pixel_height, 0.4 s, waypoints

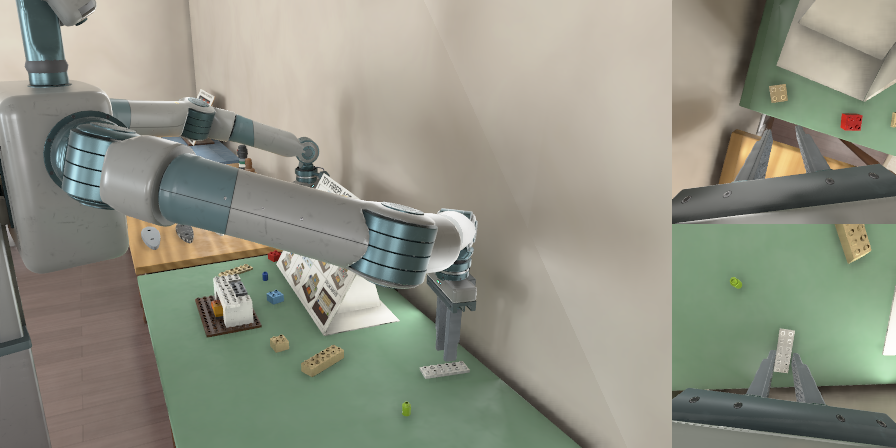R 219 623 990, 0 100 1, -23 -1 97, 29. L -91 624 1673, 0 100 0, -64 0 -77, 43. Base. Camera 675, 0 34 94, 100 0 0

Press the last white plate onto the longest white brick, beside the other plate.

R444363018 L307230052500499500500 B500499500
